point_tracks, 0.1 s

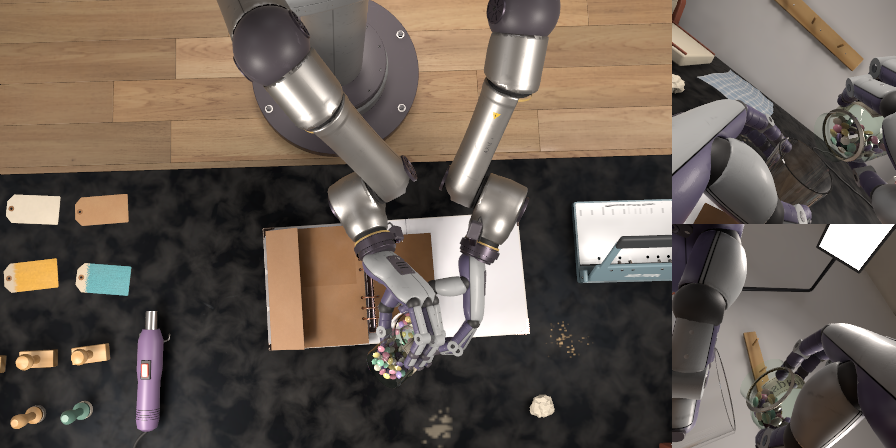R 105 192 874, -9 99 13, 69 15 -71, 57, tips 18 13 137, 26 86 138, 5 88 138, -15 85 134. L 137 172 961, -85 49 21, -47 -87 11, 62, tips 17 -14 137, 26 -92 138, 5 -92 138, -15 -87 134. Camera 1076, -1 -11 -99
0: (412.6, 272.2, 0.859)
1: (385.1, 341.9, 0.901)
2: (424.5, 357.6, 0.846)
3: (0.018, 0.013, 0.137)
4: (0.026, 0.086, 0.138)
5: (0.005, 0.088, 0.138)
6: (-0.015, 0.085, 0.134)
10: (482.4, 293.2, 0.935)
11: (405.5, 304.7, 0.965)
12: (429.5, 348.4, 0.956)
13: (0.017, -0.014, 0.137)
14: (0.026, -0.092, 0.138)
15: (0.005, -0.092, 0.138)
16: (-0.015, -0.087, 0.134)

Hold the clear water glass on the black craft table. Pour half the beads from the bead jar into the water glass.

0: (409.9, 274.2, 0.851)
1: (389.0, 342.3, 0.900)
2: (417.9, 357.6, 0.852)
3: (0.019, 0.041, 0.132)
4: (0.025, 0.072, 0.136)
5: (0.005, 0.078, 0.136)
6: (-0.015, 0.082, 0.133)
10: (482.3, 293.3, 0.935)
11: (407.6, 308.7, 0.964)
12: (427.3, 344.5, 0.957)
13: (0.020, -0.039, 0.133)
14: (0.025, -0.078, 0.136)
15: (0.005, -0.081, 0.136)
16: (-0.017, -0.086, 0.134)
